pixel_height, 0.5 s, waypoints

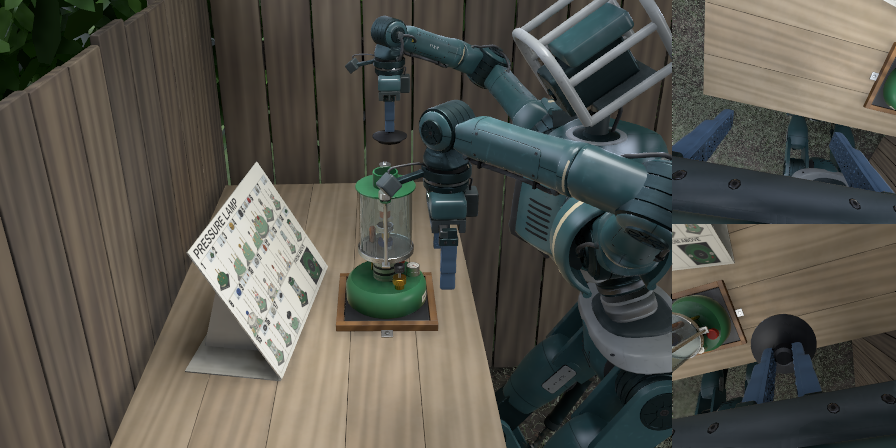R 99 564 1607, 0 100 1, 7 -1 100, 20. L 137 550 956, 0 100 0, 4 0 100, 110. Base. Camera 881, -2 45 89, 100 4 0

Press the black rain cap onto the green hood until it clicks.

R385132366500500500490 L443259332
